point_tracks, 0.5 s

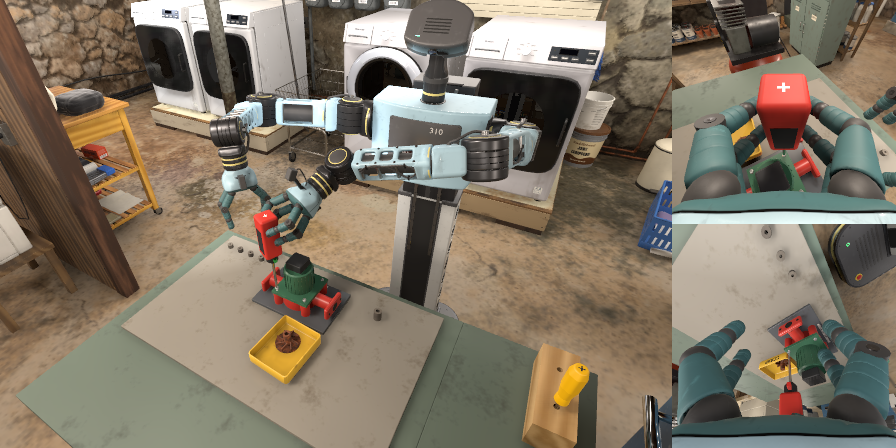R -230 -20 990, 11 89 44, 91 -27 32, 80, tips 19 -48 131, 19 48 131, -19 48 131, -19 -48 132. L -146 14 847, -73 67 -13, -56 -48 68, 35, tips 20 25 130, 19 -26 131, -19 -25 131, -19 26 131. Base. Camera 766, -2 -80 -60
0: (236.6, 171.5, 0.938)
1: (227.8, 220.5, 0.974)
2: (265.4, 210.4, 1.006)
3: (0.019, -0.048, 0.131)
4: (0.019, 0.048, 0.131)
5: (-0.019, 0.048, 0.131)
6: (-0.019, -0.048, 0.132)
10: (309.3, 193.8, 0.862)
11: (264.2, 223.4, 0.865)
12: (275.0, 235.5, 0.828)
13: (0.020, 0.025, 0.130)
14: (0.019, -0.026, 0.131)
15: (-0.019, -0.025, 0.131)
16: (-0.019, 0.026, 0.131)
base: (0.000, 0.000, 0.000)

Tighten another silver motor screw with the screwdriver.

0: (236.9, 171.3, 0.938)
1: (228.1, 220.3, 0.974)
2: (265.7, 210.2, 1.006)
5: (-0.019, 0.049, 0.131)
10: (309.9, 197.6, 0.869)
11: (266.6, 228.5, 0.868)
12: (274.4, 237.4, 0.841)
13: (0.019, -0.007, 0.116)
14: (0.018, 0.019, 0.103)
15: (-0.020, 0.020, 0.104)
16: (-0.020, -0.020, 0.104)
